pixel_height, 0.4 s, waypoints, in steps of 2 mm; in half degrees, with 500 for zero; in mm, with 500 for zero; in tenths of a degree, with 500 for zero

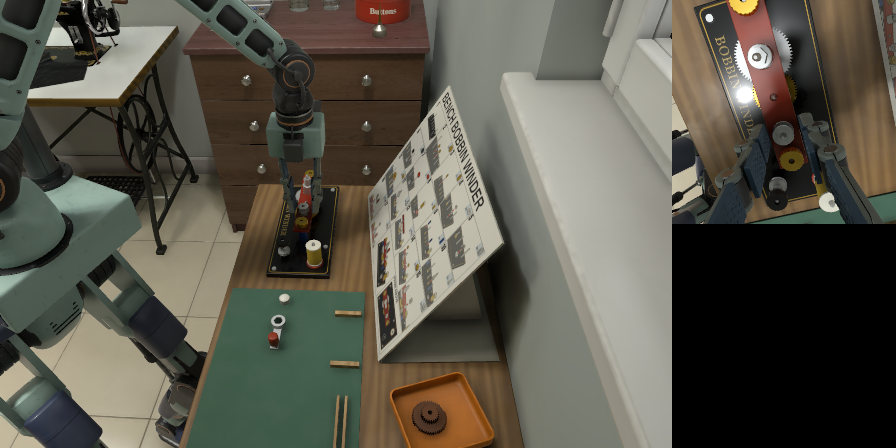R -88 630 769, 0 100 0, 100 0 -8, 33. Base. Camera 1512, -3 67 74, 100 4 0

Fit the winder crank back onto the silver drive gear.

R302197445500500500499 B500500500
